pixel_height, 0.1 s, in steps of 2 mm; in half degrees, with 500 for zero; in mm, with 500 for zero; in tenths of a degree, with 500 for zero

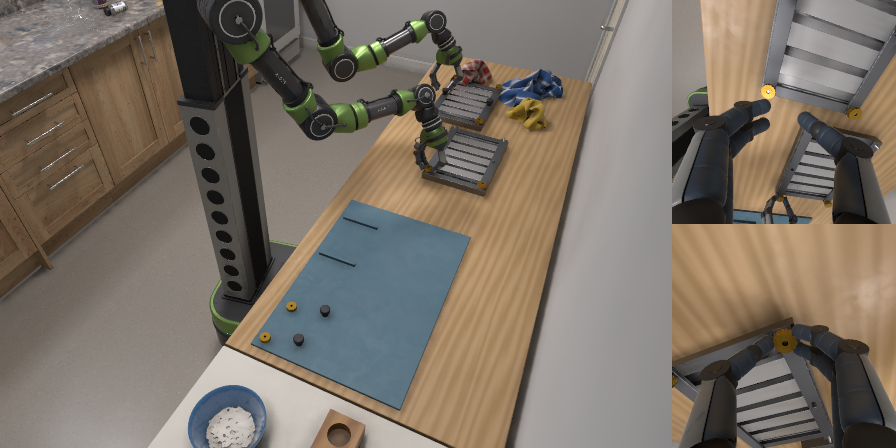R 300 998 1307, -1 100 2, -73 -2 69, 18, tips 0 -18 145, 12 17 145, -12 17 146. L 393 907 1669, 0 100 -1, 95 0 -31, 30, tips 0 24 145, 12 -23 146, -12 -23 147. Base. Camera 1904, 0 69 72, 100 0 0

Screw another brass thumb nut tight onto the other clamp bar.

R428166454499582500484t500510497i500495499m500495498 L443085499500500500501t500499500i500500500m500500500 B500500500
